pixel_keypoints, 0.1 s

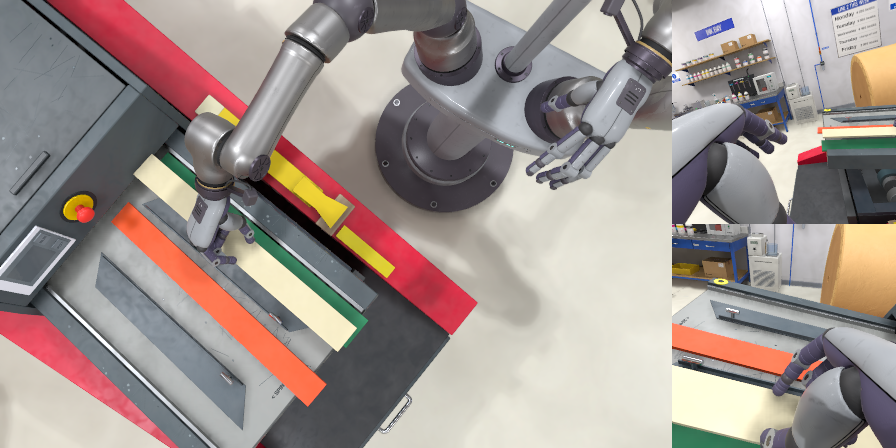R -189 47 1007, 38 41 83, -74 68 0, 13, tips 16 23 137, 24 73 137, 5 32 79, -11 28 71. L 320 -131 807, -47 26 84, 27 -87 41, 106, tips 17 12 136, 28 -115 137, 6 -116 138, -18 -116 134. Camera 2075, -1 -6 -100

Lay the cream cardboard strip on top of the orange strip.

R349498495390533496382544495t502516497i499487496m500500500r500500500 L777319500
